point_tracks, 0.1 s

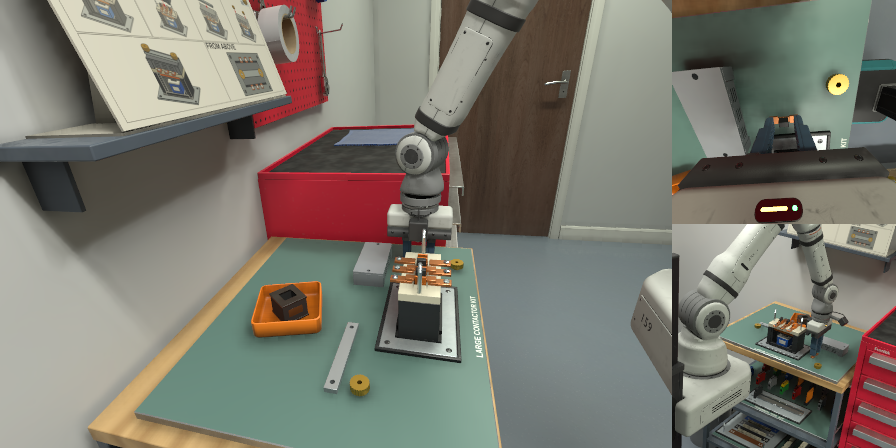R 157 83 687, 6 91 40, 96 5 -27, 28. Base. Camera 1199, -7 -91 -40
0: (419.0, 208.3, 0.639)
1: (404.5, 265.5, 0.693)
2: (430.0, 267.6, 0.680)
base: (0.000, 0.000, 0.000)

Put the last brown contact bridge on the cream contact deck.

0: (418.9, 208.4, 0.639)
1: (411.7, 266.2, 0.690)
2: (422.4, 267.1, 0.684)
